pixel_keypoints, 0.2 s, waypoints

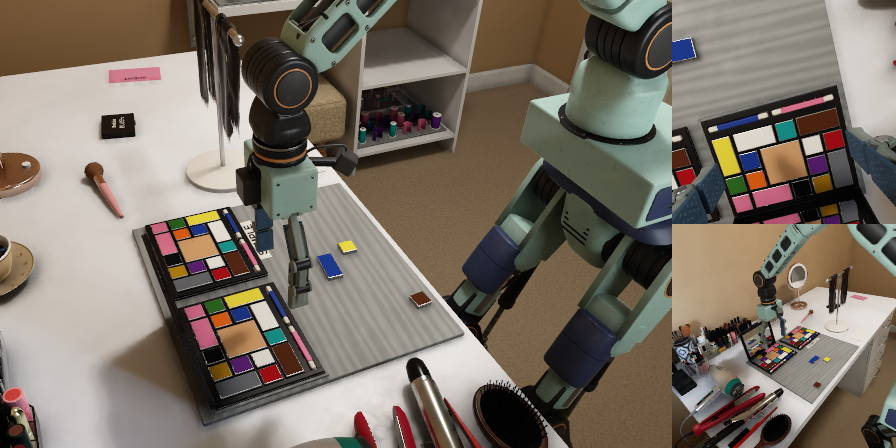R -75 61 874, -5 79 61, 43 57 -70, 110. Base. Camera 732, 5 -79 -61

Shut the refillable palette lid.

R440454494427533479452595511 B500500500
